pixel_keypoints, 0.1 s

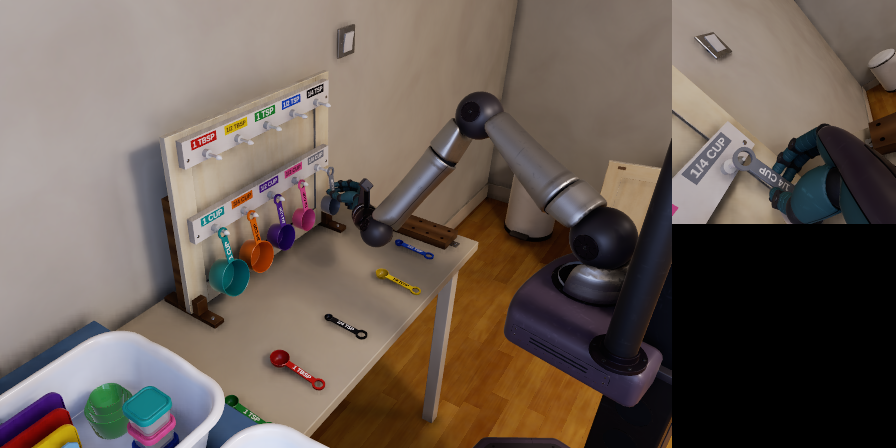R -5 -90 1556, -80 -21 56, 59 -45 67, 11, tips 15 34 124, 24 60 125, 6 60 125, -10 43 56, -22 42 51. Base. Camera 904, 1 -85 -52

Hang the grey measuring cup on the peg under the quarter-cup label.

R529457505489448507494443502t502519493i499491497m500490496r500500500l501500500 B500500500
